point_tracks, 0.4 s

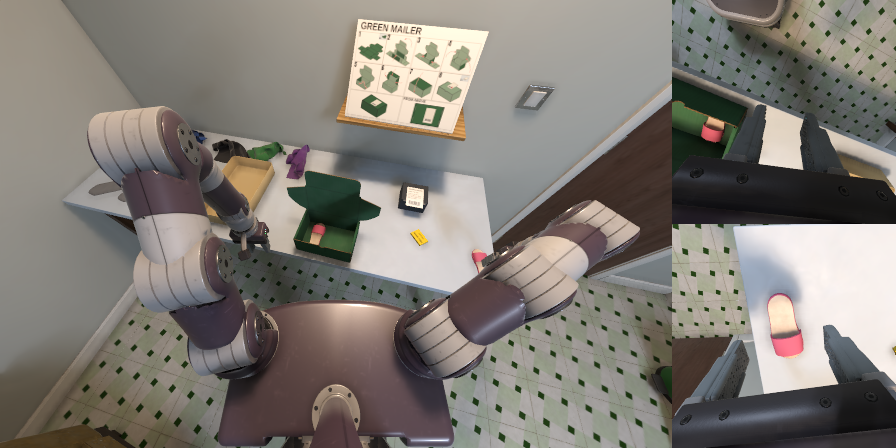R 594 146 820, 2 42 91, -100 -7 5, 85. L -251 78 736, 1 53 85, -100 0 1, 40. Base. Head 0 57. Camera 1655, 0 -54 -84
0: (521.6, 252.9, 0.711)
1: (512.3, 264.0, 0.817)
2: (482.7, 261.7, 0.822)
10: (246.2, 227.9, 0.634)
11: (249.6, 246.7, 0.736)
12: (267.9, 246.8, 0.736)
base: (0.000, 0.000, 0.000)
head: (0.001, 0.996)

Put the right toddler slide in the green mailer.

0: (519.9, 249.6, 0.717)
1: (510.9, 261.0, 0.823)
2: (481.5, 258.7, 0.828)
10: (246.2, 227.9, 0.634)
11: (249.6, 246.7, 0.736)
12: (267.9, 246.7, 0.736)
head: (0.004, 0.996)
